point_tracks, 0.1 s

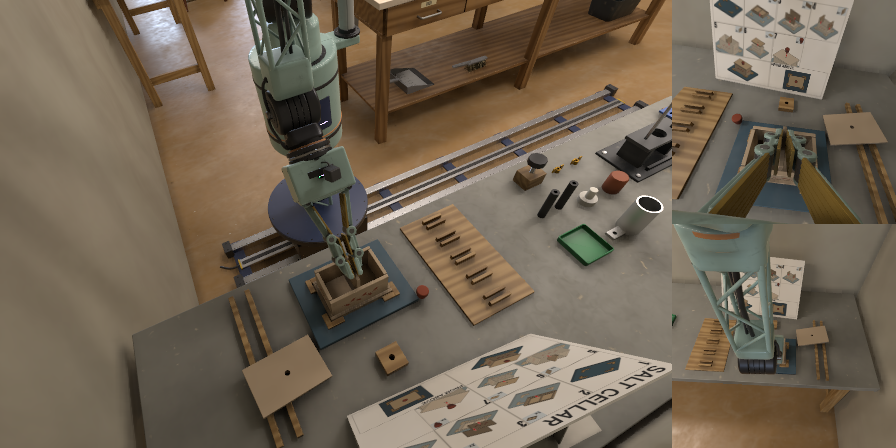R 32 88 755, 34 92 22, -90 38 -21, 7. Camera 1575, -7 -61 -79
0: (330.7, 212.3, 0.728)
1: (355.5, 262.1, 0.758)
2: (344.3, 267.2, 0.752)

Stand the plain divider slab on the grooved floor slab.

0: (331.5, 218.0, 0.744)
1: (354.4, 267.3, 0.772)
2: (346.1, 271.1, 0.768)
